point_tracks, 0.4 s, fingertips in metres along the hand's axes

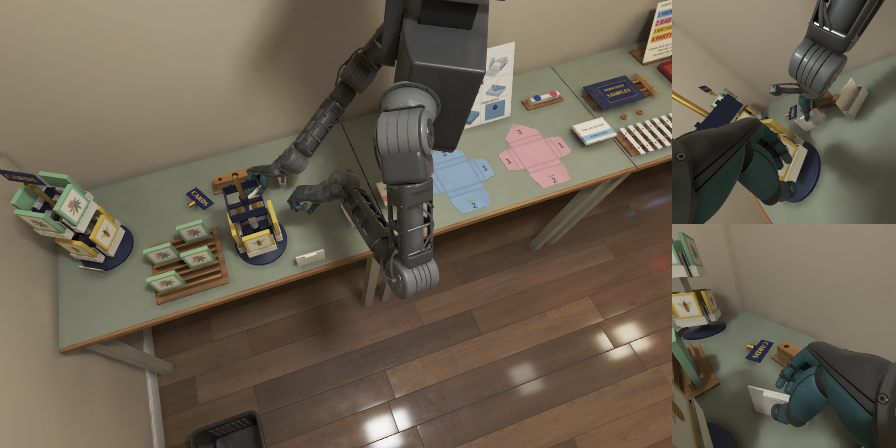R -302 -120 1480, -37 78 51, -76 -57 31, 22, tips 15 28 125, 24 65 126, 6 66 125, -10 40 66. L -108 -50 1322, -19 58 79, 94 34 -3, 24, tips 15 -27 124, 24 -66 126, 6 -66 125, -10 -40 66. Base. Camera 1311, -1 -47 -88
0: (262.5, 162.9, 1.419)
1: (257.3, 193.6, 1.473)
2: (249.4, 187.5, 1.486)
3 thumb: (0.015, 0.028, 0.125)
4 index: (0.024, 0.065, 0.126)
5 middle: (0.006, 0.066, 0.125)
6 ring: (-0.010, 0.040, 0.066)
10: (307.3, 183.9, 1.227)
11: (308.7, 210.2, 1.321)
12: (296.1, 205.7, 1.323)
13 thumb: (0.015, -0.027, 0.124)
14 index: (0.024, -0.066, 0.126)
15 middle: (0.006, -0.066, 0.125)
16 ring: (-0.010, -0.040, 0.066)
base: (0.000, 0.000, 0.000)

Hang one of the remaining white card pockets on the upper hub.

0: (261.4, 166.1, 1.426)
1: (254.8, 195.5, 1.482)
2: (249.6, 191.4, 1.491)
3 thumb: (0.015, 0.034, 0.125)
4 index: (0.024, 0.055, 0.126)
5 middle: (0.006, 0.057, 0.125)
6 ring: (-0.010, 0.041, 0.066)
10: (307.3, 183.8, 1.228)
11: (308.7, 210.1, 1.322)
12: (296.1, 205.5, 1.323)
14 index: (0.024, -0.067, 0.126)
